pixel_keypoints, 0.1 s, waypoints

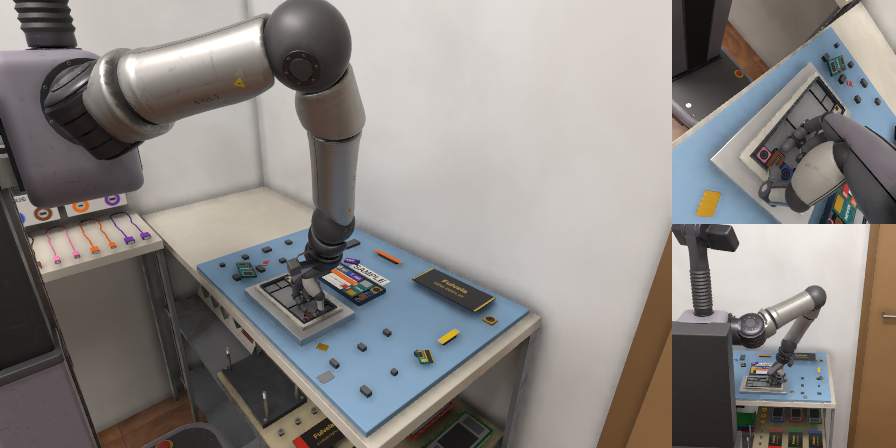R -46 167 748, 14 98 15, -59 -4 81, 13, tips 15 21 91, 15 55 92, 6 38 53, -8 35 47. Base. Camera 486, -2 -92 -40

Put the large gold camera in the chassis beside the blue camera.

R464538498t500502500i500501500m500499505r500498505 B500500500
